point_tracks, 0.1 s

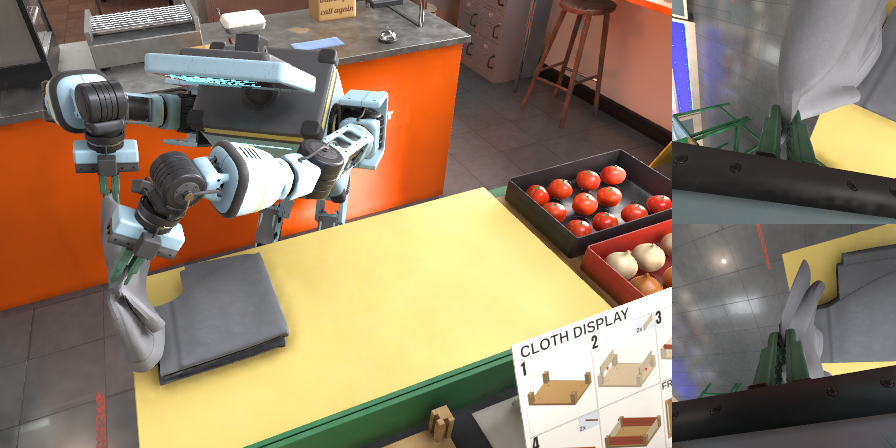R -458 -53 1020, -17 81 56, 92 -7 39, 6. L -369 88 862, -57 76 32, 74 30 60, 8. Base. Camera 1702, -3 -77 -64
0: (104.9, 144.2, 0.953)
1: (102.9, 197.4, 1.015)
2: (117.0, 196.7, 1.025)
10: (151.7, 221.2, 0.824)
11: (128.2, 276.1, 0.871)
12: (112.2, 272.2, 0.854)
base: (0.000, 0.000, 0.000)

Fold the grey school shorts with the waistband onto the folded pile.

0: (104.9, 143.9, 0.953)
1: (103.2, 197.2, 1.015)
2: (116.9, 196.5, 1.025)
10: (151.8, 220.9, 0.824)
11: (127.2, 275.6, 0.869)
12: (113.2, 272.2, 0.855)
